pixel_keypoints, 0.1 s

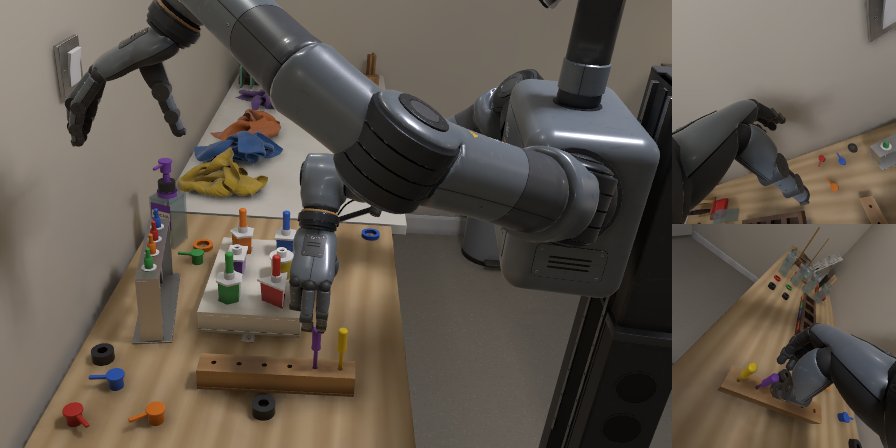R -28 145 1043, -5 88 47, -16 46 -87, 29, tips 16 24 123, 26 69 125, 6 70 124, -13 40 66. L -265 -124 846, -6 88 47, 98 -4 21, 96, tips 17 13 122, 29 -106 123, 6 -107 125, -18 -107 121. Base. Camera 764, 6 -88 -47

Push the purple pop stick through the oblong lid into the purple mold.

R485547506484632502479654510t500504500i500495500m500495500r500500500 L287214500 B500500500
